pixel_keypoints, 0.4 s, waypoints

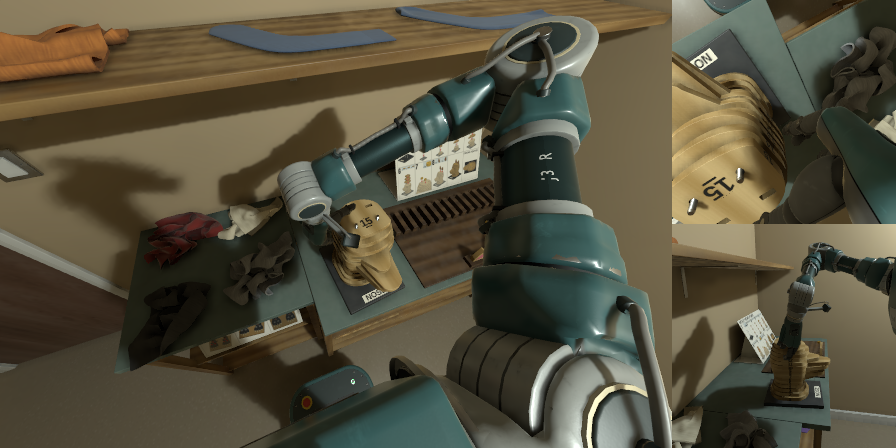R 8 0 559, 52 -18 84, -51 72 47, 94, tips 16 -8 124, 22 103 125, 5 99 126, -10 40 66, -21 39 59. Base. Head -20 53. Camera 718, 0 -60 -80

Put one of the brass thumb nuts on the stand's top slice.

R473512491516469489491522496t500500500i501500500m501506500r500500500l499500500 B500500500 E500500
